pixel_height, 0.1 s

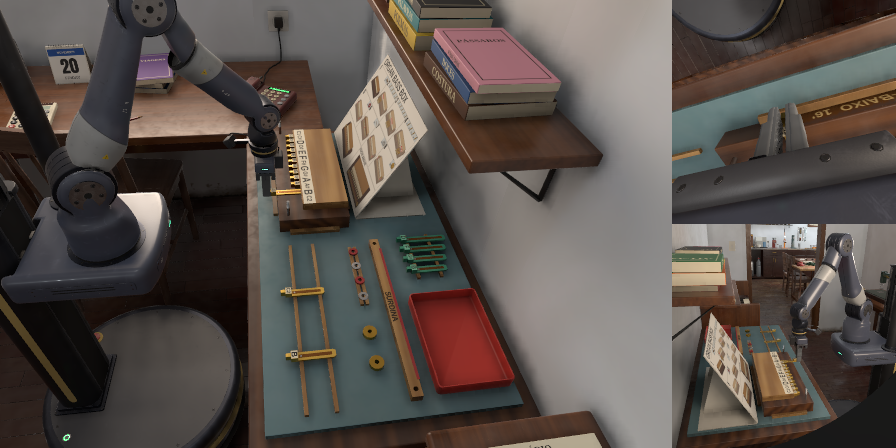R -151 761 941, -1 100 -1, -14 1 99, 7. Base. Camera 830, 3 68 73, 100 -4 0

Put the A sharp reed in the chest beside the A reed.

R276189068500500499493 B500500500
